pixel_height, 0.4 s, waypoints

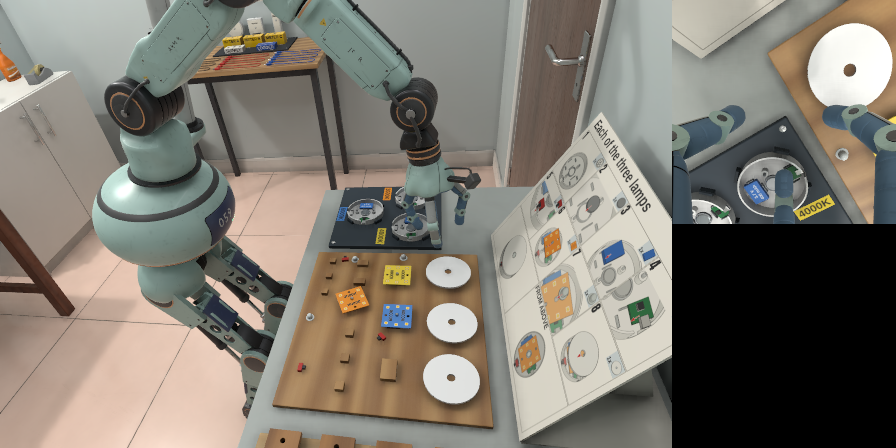R 122 562 677, 13 98 -12, -94 9 -32, 74, tips 0 -45 147, 39 22 147, -39 23 147. Base. Camera 617, -9 61 79, 99 14 0

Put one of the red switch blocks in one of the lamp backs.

R436233038499500500501t500500500i500500500m500500500 B500500500
